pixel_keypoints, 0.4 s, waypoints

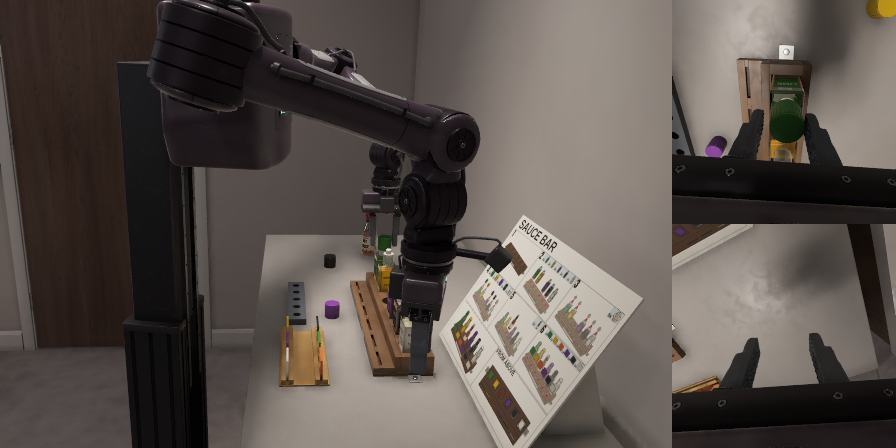R 111 169 782, -3 96 27, -25 26 -93, 50. L 114 40 1425, -2 97 24, 100 2 3, 41. Base. Camera 1432, 3 -96 -27

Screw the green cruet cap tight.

R590562500586673500580710500 L549450498553519516540527484 B500500500
